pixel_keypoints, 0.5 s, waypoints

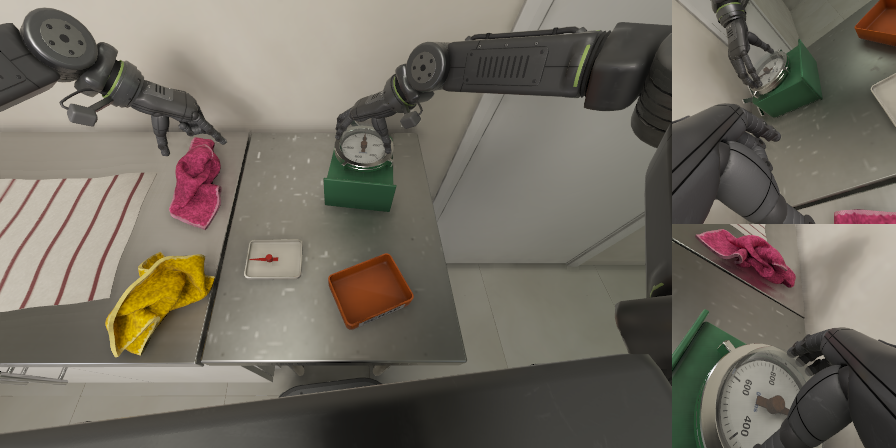R 58 -171 620, -1 54 84, -92 -34 20, 81, tips 14 -15 101, 18 95 101, 3 95 103, -11 92 102, -24 87 86. L -252 -141 529, 0 54 84, -96 25 -16, 60, tips 13 10 103, 13 -89 104, 5 -36 63, -8 -34 56, -18 -33 50. Base. Head -6 57. Camera 547, 0 -54 -84

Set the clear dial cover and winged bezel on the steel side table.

R532288480549380483504359483t497501499i499495502m501497501r502497501l500500500 L325287500336388501379375499t500500500i500501500m500500500r500500500l500500500 B500500500
